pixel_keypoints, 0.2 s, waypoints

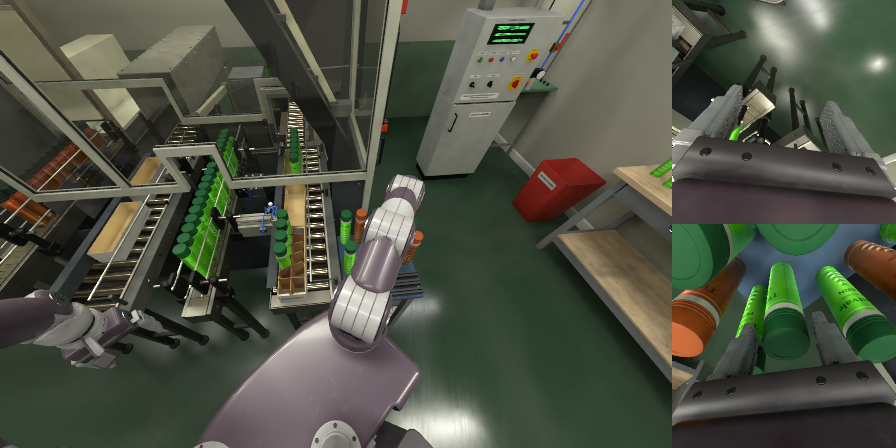R 277 7 1039, 6 49 87, -91 -32 25, 66. L -484 286 537, 0 62 79, -71 56 -43, 94. Base. Head -45 52. Camera 1040, 0 -61 -79

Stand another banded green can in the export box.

R563480500563503505553498496 L256658500271705500323649500 B500500500
